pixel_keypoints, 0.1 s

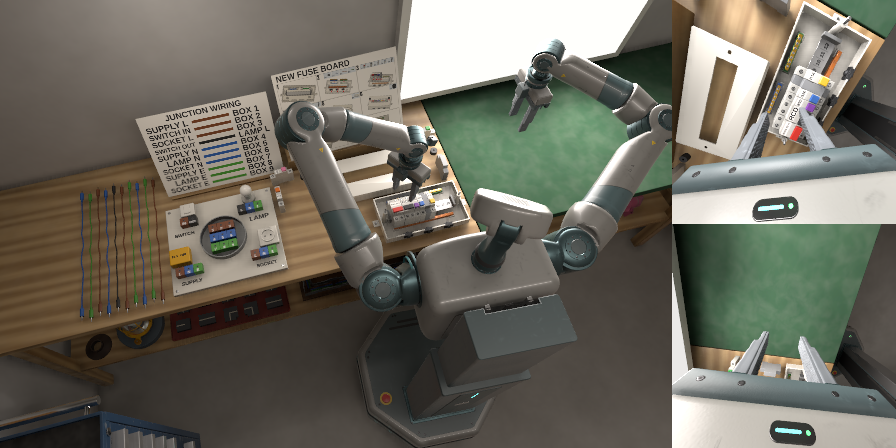R 578 -330 1477, 3 47 88, 25 85 -46, 56. L 221 -106 1507, 3 46 89, 73 60 -34, 56. Base. Camera 1408, -3 -47 -88

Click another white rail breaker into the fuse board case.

R692303500675330500685357500 L542417504552451509529445498 B500500500
